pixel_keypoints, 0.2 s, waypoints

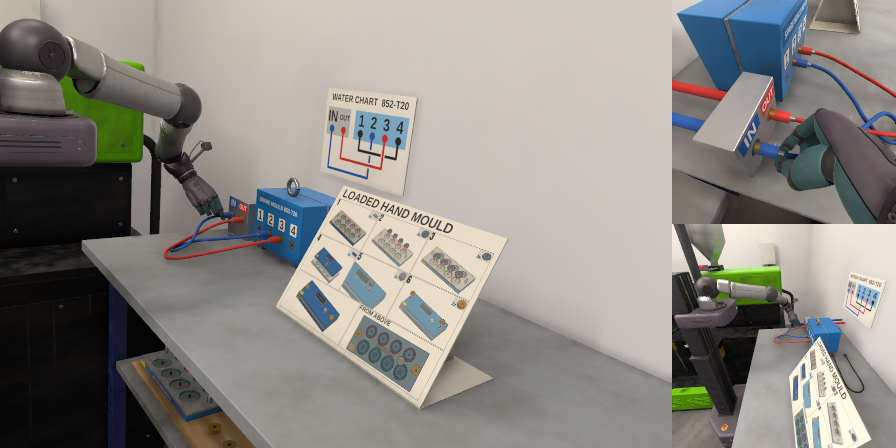R -355 -31 1617, 29 73 62, 58 38 -72, 0, tips 15 46 121, 15 64 127, 7 45 63, -10 43 56, -22 42 51. Base. Camera 464, 11 -96 -24

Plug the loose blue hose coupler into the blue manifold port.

R365439498381482499384485499t504525484i509456478m500500500r500500500l500500500 B500500500
